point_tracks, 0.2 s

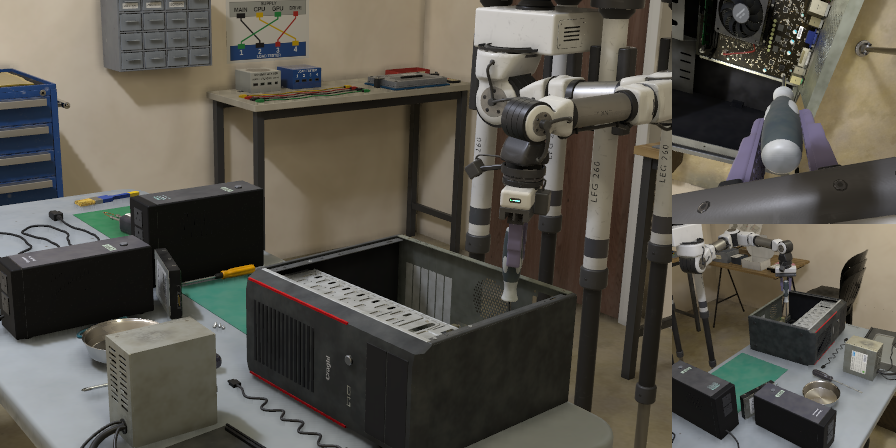R 292 52 1615, -3 96 28, 35 -25 90, 31. Base. Camera 731, 1 -96 -28
0: (521.3, 183.3, 1.581)
1: (512.0, 259.4, 1.592)
2: (517.7, 250.6, 1.638)
base: (0.000, 0.000, 0.000)

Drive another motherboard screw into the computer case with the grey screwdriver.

0: (520.3, 185.5, 1.579)
1: (505.3, 259.3, 1.601)
2: (522.9, 255.0, 1.625)
